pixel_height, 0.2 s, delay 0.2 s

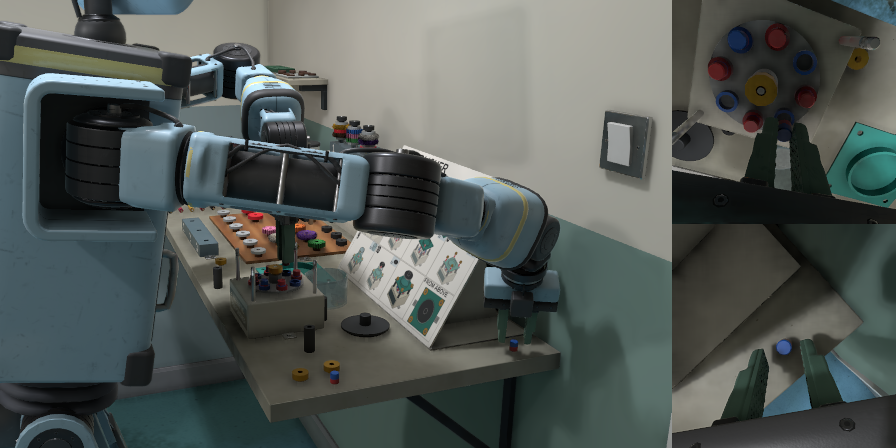R 298 496 1111, 6 94 33, 99 0 -16, 30. L -89 416 1277, 0 100 0, -44 0 90, 13. Base. Camera 529, 0 27 96, 100 -1 0

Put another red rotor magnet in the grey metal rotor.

R514338023500499501500 L285263094500500500497 B500500500
